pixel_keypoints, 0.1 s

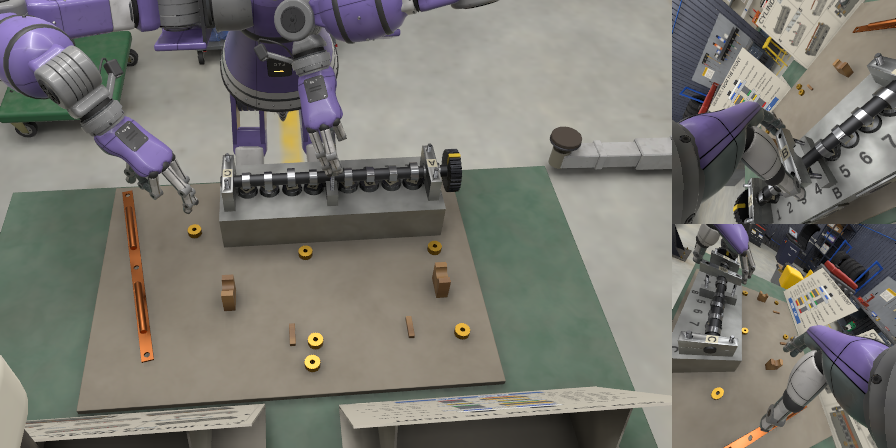R -284 -55 1092, -1 65 76, 88 36 -30, 96, tips 15 -12 123, 24 106 124, 6 107 125, -10 40 66. L -10 -135 1191, 29 60 74, -8 -76 65, 91, tips 15 6 125, 23 -101 125, 6 -100 126, -11 -43 56. Base. Camera 1001, 1 -65 -76

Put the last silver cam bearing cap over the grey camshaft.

R304369493294428498344477489t500500500i500500500m500499500r500501499 L472309500491357496496413504t501476502i499513503m499510500r500500500 B500500500
